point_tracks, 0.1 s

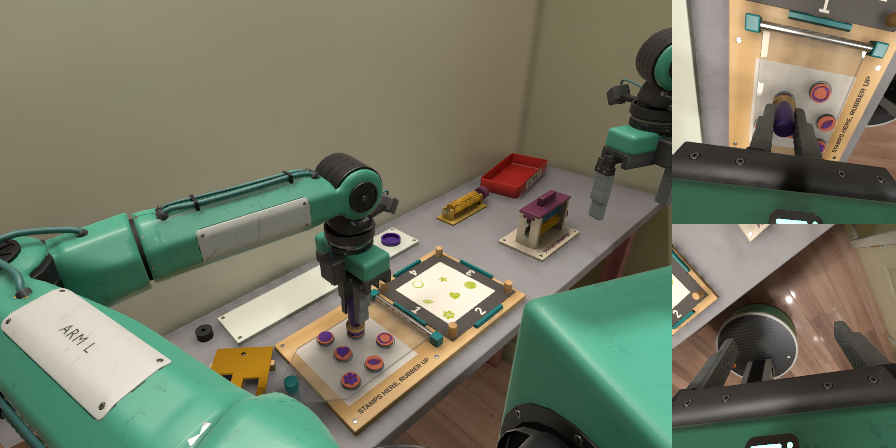R 451 -32 660, 7 86 51, 97 -19 17, 110. L 29 130 658, 7 86 51, 62 36 -69, 21. Camera 518, -7 -86 -51
0: (653.8, 125.7, 0.599)
1: (593.6, 209.9, 0.648)
2: (665.9, 194.8, 0.671)
10: (349.5, 242.5, 0.597)
11: (362.8, 315.1, 0.644)
12: (345.3, 301.8, 0.672)

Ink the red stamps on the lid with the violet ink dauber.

0: (653.9, 125.7, 0.599)
1: (593.6, 210.0, 0.648)
2: (666.0, 194.8, 0.670)
10: (348.8, 238.5, 0.595)
11: (361.5, 311.3, 0.642)
12: (345.2, 299.1, 0.669)
